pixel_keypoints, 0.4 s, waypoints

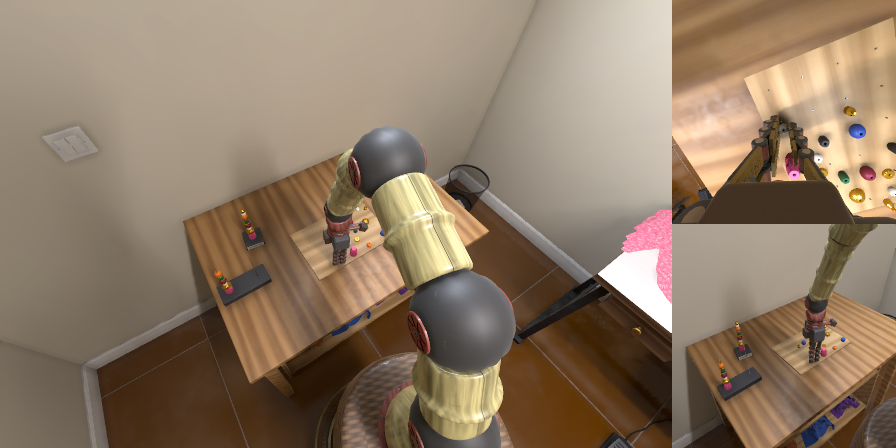R 7 119 1079, 0 59 81, -26 -78 57, 14. Base. Camera 977, 0 -58 -81

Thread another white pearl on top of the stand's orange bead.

R501520497501552500500543494 B500500500
